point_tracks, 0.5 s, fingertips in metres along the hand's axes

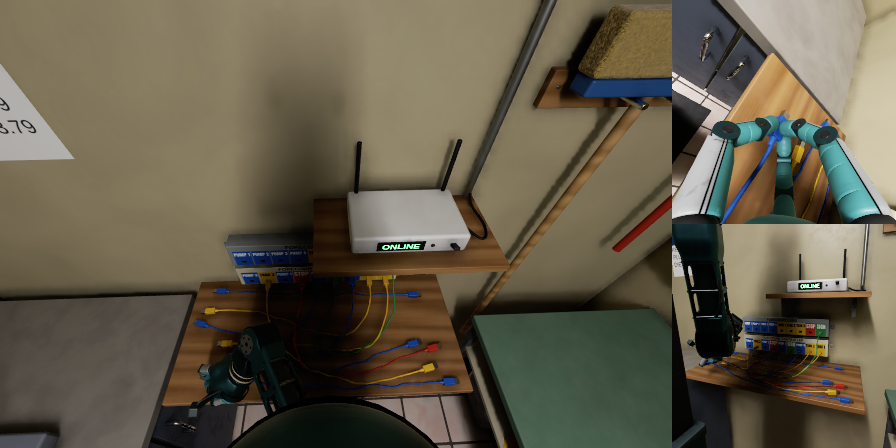R -313 377 714, -71 31 63, -8 -93 36, 6, tips 0 -15 151, 2 1 150, -14 8 151. Base. Camera 1733, 0 -68 -73
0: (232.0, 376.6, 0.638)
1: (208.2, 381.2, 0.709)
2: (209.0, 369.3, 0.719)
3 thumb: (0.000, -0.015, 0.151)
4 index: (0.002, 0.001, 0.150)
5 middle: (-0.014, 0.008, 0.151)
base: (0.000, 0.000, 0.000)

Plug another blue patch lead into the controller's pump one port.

0: (235.6, 347.3, 0.646)
1: (216.8, 340.0, 0.735)
2: (219.9, 331.9, 0.741)
3 thumb: (0.000, -0.003, 0.145)
4 index: (-0.003, -0.003, 0.146)
5 middle: (-0.001, -0.003, 0.142)
